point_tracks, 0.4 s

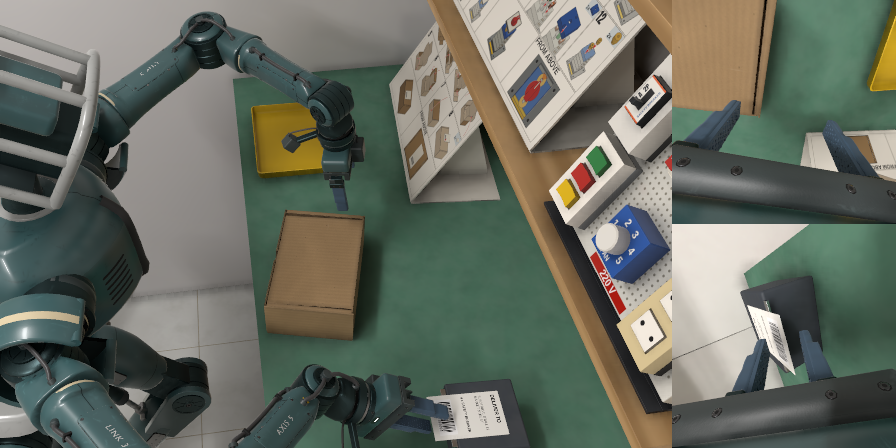R 147 300 1164, 86 29 42, -50 63 60, 36. L 18 -78 1443, 13 60 79, 12 -80 59, 96. Base. Camera 1946, 0 -69 -72
0: (364.7, 402.9, 1.114)
1: (441.3, 409.2, 1.147)
2: (420.3, 426.4, 1.181)
10: (336.7, 138.8, 1.348)
11: (348.1, 159.4, 1.477)
12: (341.0, 206.2, 1.409)
base: (0.000, 0.000, 0.000)

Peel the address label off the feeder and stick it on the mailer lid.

0: (364.6, 402.9, 1.114)
1: (434.3, 414.8, 1.158)
2: (426.8, 421.0, 1.170)
